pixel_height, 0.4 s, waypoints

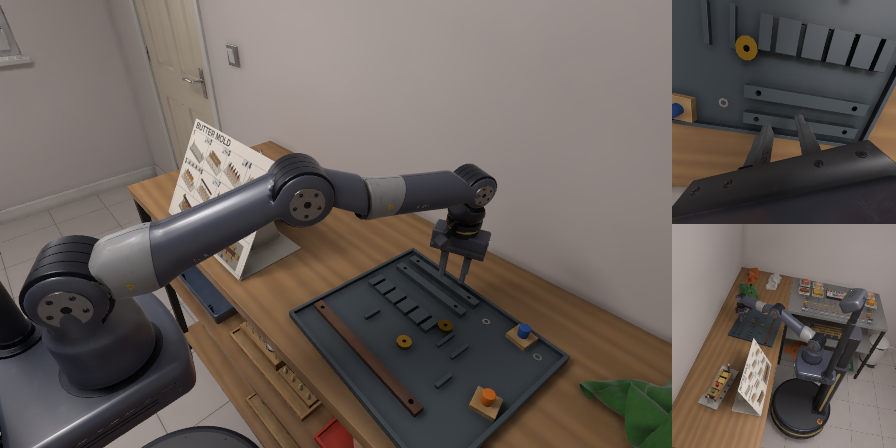R 257 581 642, 0 100 0, -89 0 46, 33. Base. Camera 649, 0 57 82, 100 0 0

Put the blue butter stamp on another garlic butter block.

R452273068 B500391501
